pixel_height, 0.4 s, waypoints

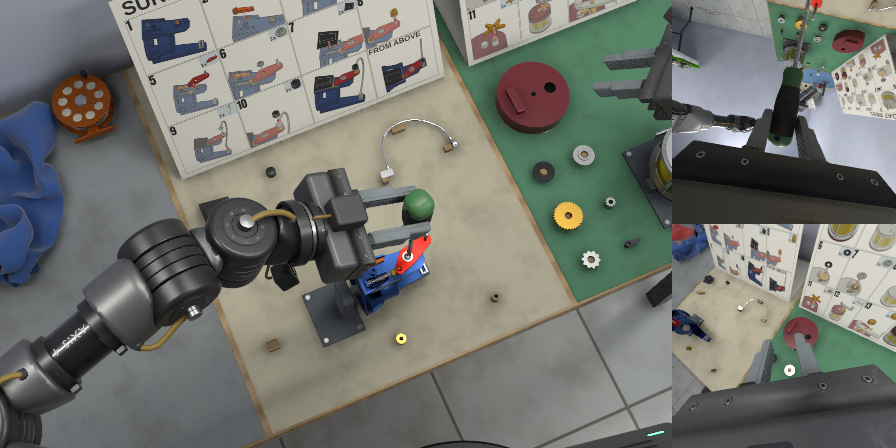R 339 1159 577, -65 71 28, 40 0 91, 30. L 74 1052 358, 88 37 28, -31 0 95, 33. Base. Camera 1372, -1 95 31, 100 1 0

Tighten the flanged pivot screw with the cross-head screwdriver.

R609075213 L409213315500500500468 B500500500
